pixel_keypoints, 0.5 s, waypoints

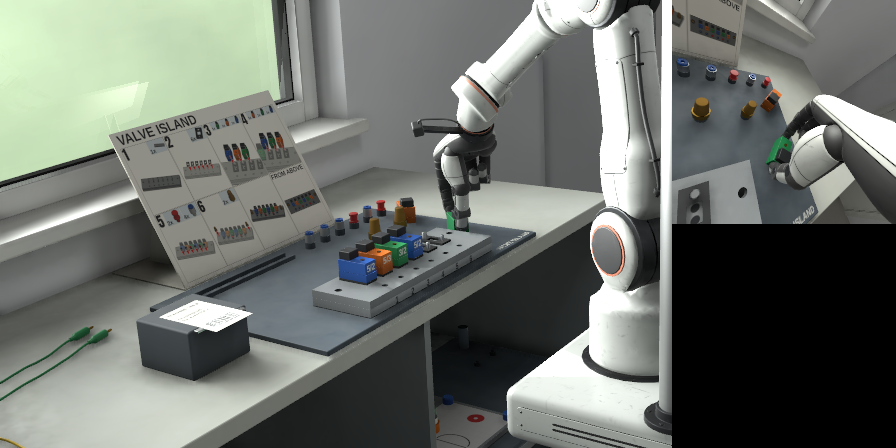R 226 -15 2103, 8 95 29, -17 -28 95, 28, tips 22 32 176, 21 102 178, 9 61 97, -14 58 87, -30 57 78. Base. Camera 656, -8 -95 -29

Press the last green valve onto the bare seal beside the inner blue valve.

R614384498620481501615474495t503539488i506461487m500501494r499502494l500502495 B500500500
